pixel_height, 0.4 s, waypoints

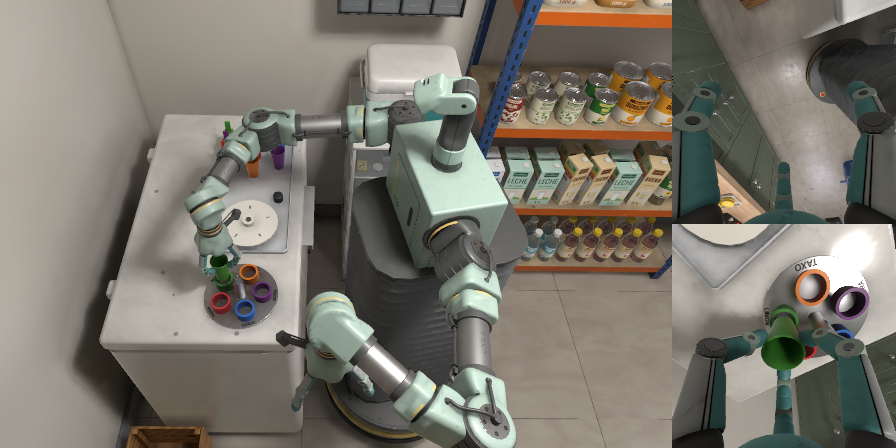R -272 1160 757, 0 100 0, 44 0 -90, 40, tips 0 -29 146, 24 13 146, -24 14 146. L 17 986 381, 0 100 0, -21 0 98, 142, tips 0 82 147, 71 -41 147, -71 -41 147. Base. Camera 1275, 3 79 61, 100 -3 0

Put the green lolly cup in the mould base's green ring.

R220266092500500500486t500508497i490495496m510494496 L328377289 B500500500
